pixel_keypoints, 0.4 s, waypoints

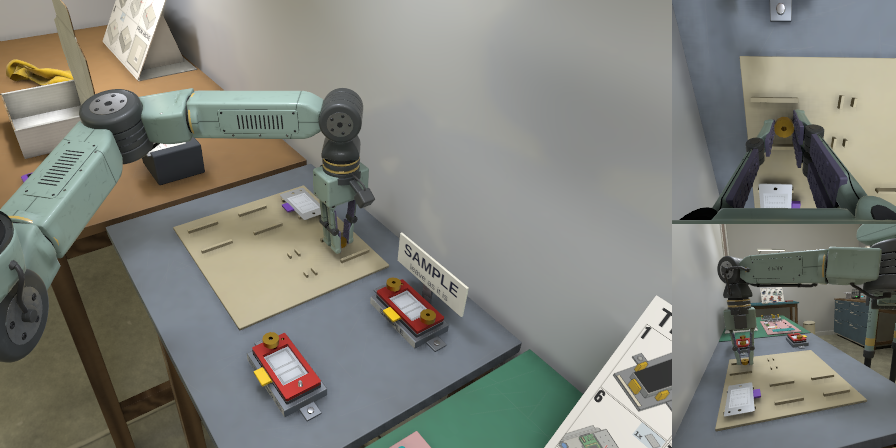R 8 23 1036, 0 81 59, -84 32 -44, 22. Base. Camera 673, 1 -80 -59

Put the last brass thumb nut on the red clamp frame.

R500419431506500438494515433 B500500500
